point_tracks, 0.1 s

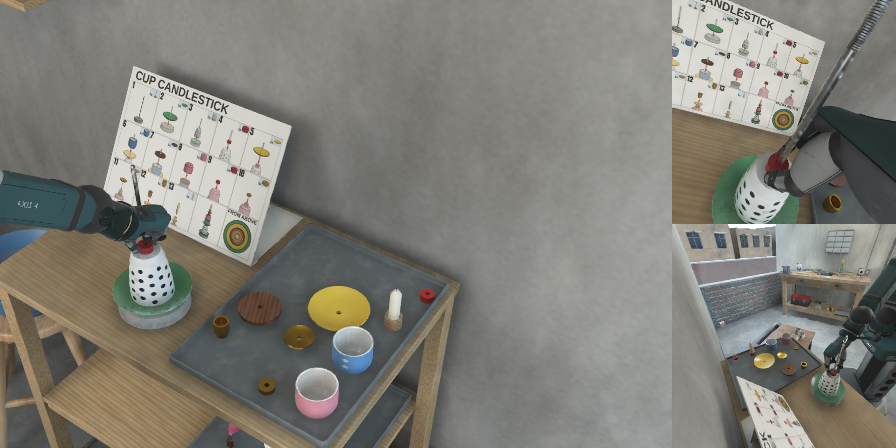R -348 36 1451, -23 55 80, 79 -38 49, 11, tips 16 29 125, 15 65 125, 6 45 62. Base. Camera 1121, 3 -77 -64
0: (147.0, 205.6, 1.355)
1: (136.6, 246.0, 1.444)
2: (151.7, 239.4, 1.459)
3: (0.016, 0.029, 0.125)
4: (0.015, 0.065, 0.125)
5: (0.006, 0.045, 0.062)
base: (0.000, 0.000, 0.000)

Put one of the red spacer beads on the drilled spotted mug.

0: (147.1, 206.4, 1.356)
1: (139.4, 245.6, 1.447)
2: (149.3, 241.3, 1.457)
3: (0.016, 0.030, 0.124)
4: (0.015, 0.065, 0.126)
